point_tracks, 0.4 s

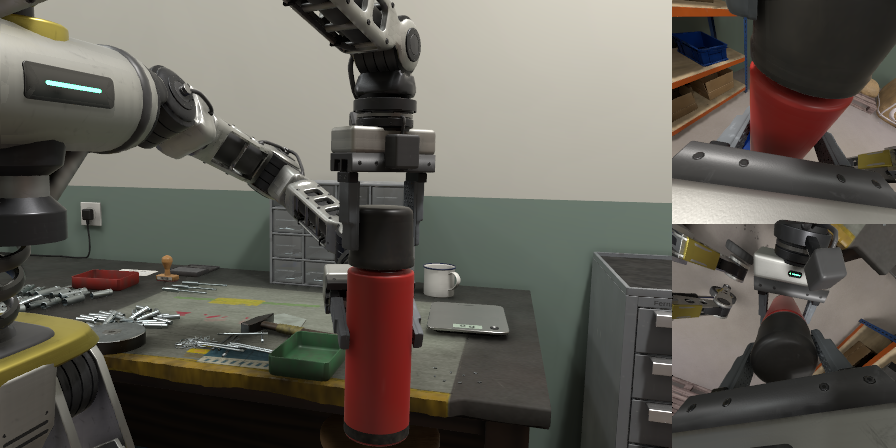R 52 14 638, -2 99 11, 87 -4 50, 72. L 50 127 642, 10 45 -89, -99 0 -11, 72. Camera 1112, 1 -99 -12
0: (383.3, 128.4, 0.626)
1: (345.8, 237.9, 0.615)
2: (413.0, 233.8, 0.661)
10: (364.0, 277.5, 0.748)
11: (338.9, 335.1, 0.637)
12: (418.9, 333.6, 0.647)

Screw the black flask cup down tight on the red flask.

0: (383.0, 130.3, 0.625)
1: (344.3, 237.0, 0.639)
2: (416.8, 238.3, 0.637)
10: (363.3, 275.6, 0.749)
11: (342.9, 332.7, 0.637)
12: (414.1, 331.0, 0.647)
